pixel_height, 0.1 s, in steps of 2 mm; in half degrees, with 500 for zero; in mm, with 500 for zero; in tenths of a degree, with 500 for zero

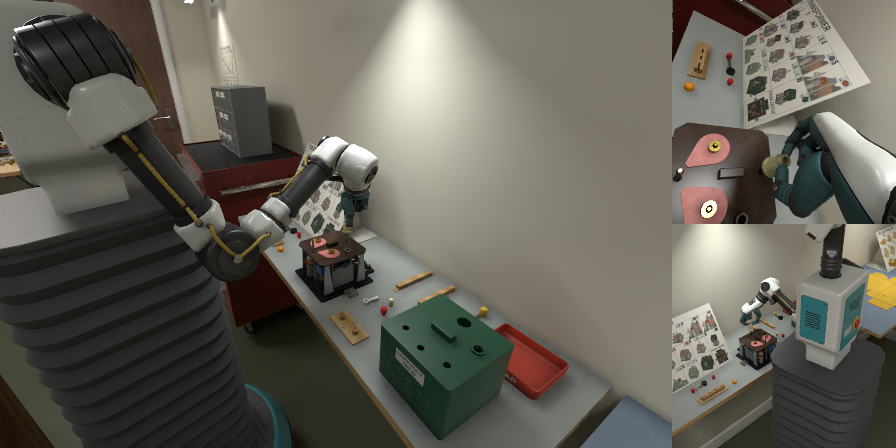R 24 377 762, -1 100 5, -1 -5 100, 4, tips 18 33 106, 19 59 108, 6 45 63, -10 43 56, -22 41 51. Base. Camera 1333, -1 44 90, 100 3 0

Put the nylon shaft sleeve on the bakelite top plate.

R348224475500500500496t501507496i501491495m500500500r500500500l501499501
